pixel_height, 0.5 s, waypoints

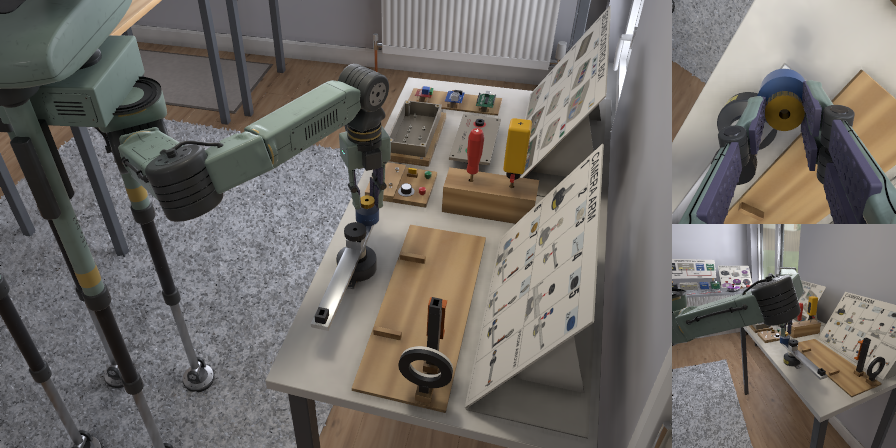R 16 858 1057, 0 100 0, 95 0 32, 28. Base. Camera 975, -3 66 75, 100 5 0

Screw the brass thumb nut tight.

R365196118500626500494 B500500500
